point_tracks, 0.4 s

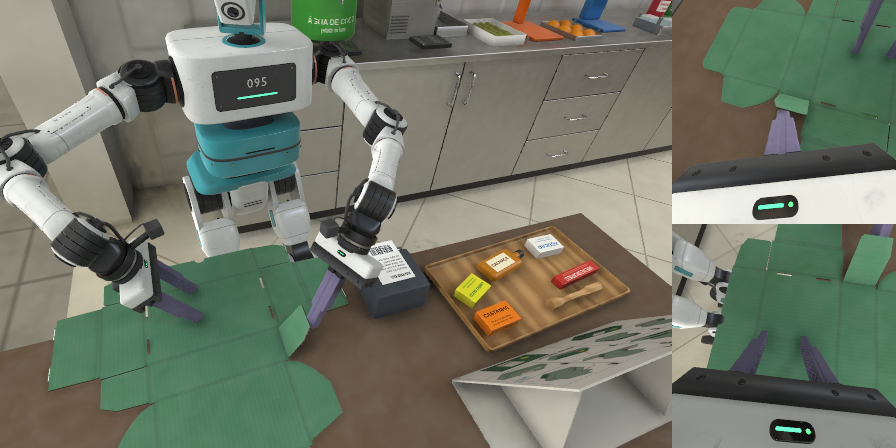R -294 159 817, 39 51 77, 38 67 -63, 61. L -44 185 766, -44 87 24, -72 -50 48, 0. Base. Camera 1502, 6 -74 -67
0: (147.4, 277.2, 0.724)
1: (188.6, 285.5, 0.842)
2: (194.6, 316.9, 0.791)
10: (339.9, 266.7, 0.737)
11: (308.7, 316.0, 0.771)
12: (315.9, 322.4, 0.761)
base: (0.000, 0.000, 0.000)

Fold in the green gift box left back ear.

0: (148.9, 281.4, 0.730)
1: (189.2, 287.7, 0.849)
2: (195.4, 320.0, 0.798)
10: (304.9, 264.8, 0.717)
11: (274.4, 315.6, 0.750)
12: (281.5, 322.1, 0.741)
